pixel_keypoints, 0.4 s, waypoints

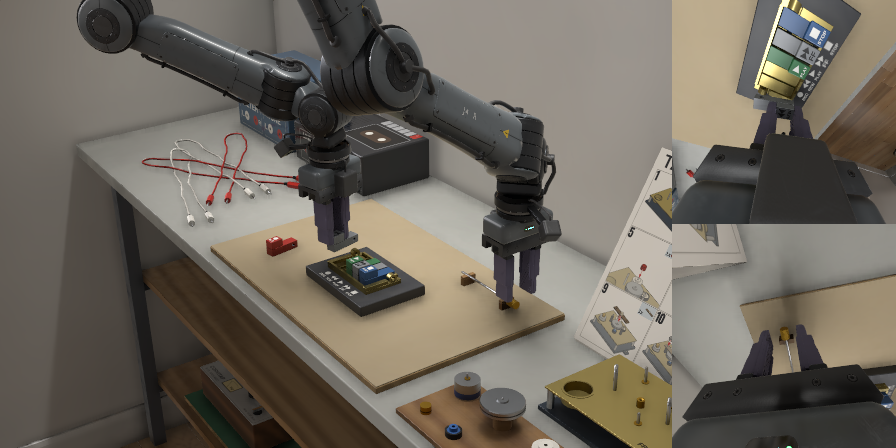R 269 95 1540, 5 90 43, -86 26 -45, 35. L -5 14 1660, 5 90 42, -71 33 -62, 23. Base. Camera 807, -5 -90 -42

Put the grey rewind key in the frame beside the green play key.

R680484500 L504420489499529492516521485 B500500500
